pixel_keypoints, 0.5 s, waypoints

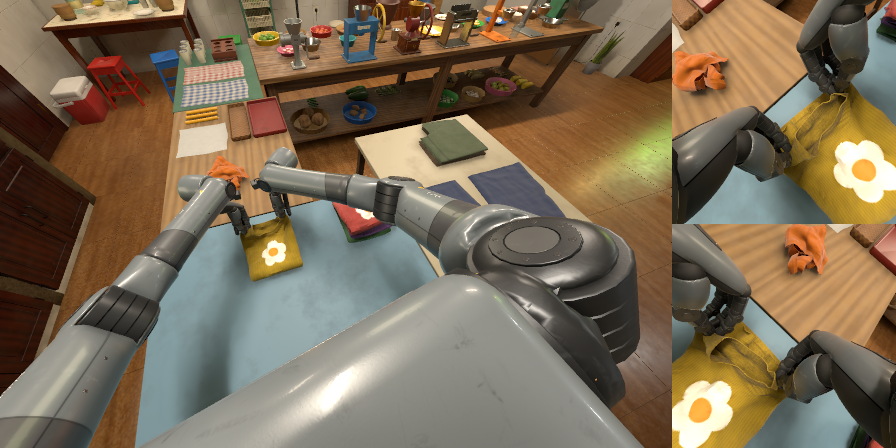R -194 -30 801, 11 89 44, -47 -34 81, 0, tips 17 48 120, 24 55 124, 6 58 124, -13 52 121. L -314 24 771, 22 86 46, 9 45 -89, 0, tips 17 -45 121, 24 -58 124, 6 -57 124, -13 -53 121. Base. Camera 735, 0 -55 -83

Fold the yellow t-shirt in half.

R437437499t504520489i499484493m500490496r500500500 L393461499t504477488i499518492m500507497r500500500 B500500500
